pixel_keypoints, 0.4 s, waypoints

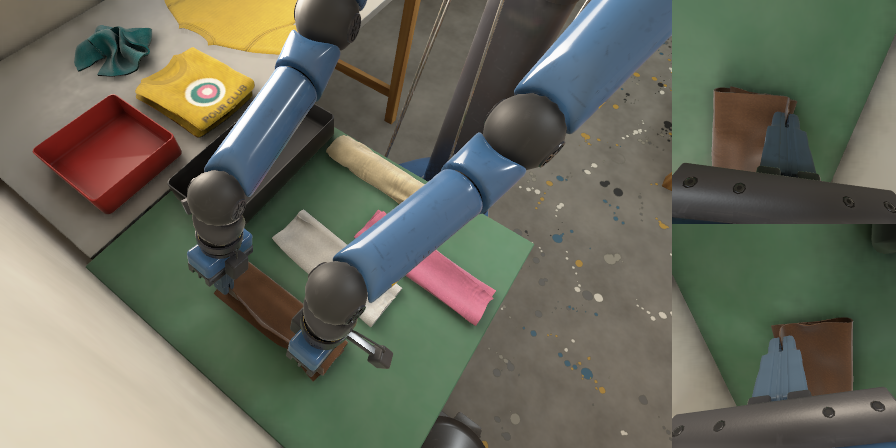R -201 107 694, -17 64 75, 59 -54 60, 2. L -38 224 634, -17 63 75, -59 54 -59, 2. Base. Camera 1503, 1 -47 -88

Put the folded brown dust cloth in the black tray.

R385531506382597502394583507 L487656509471713504480694509 B500500500
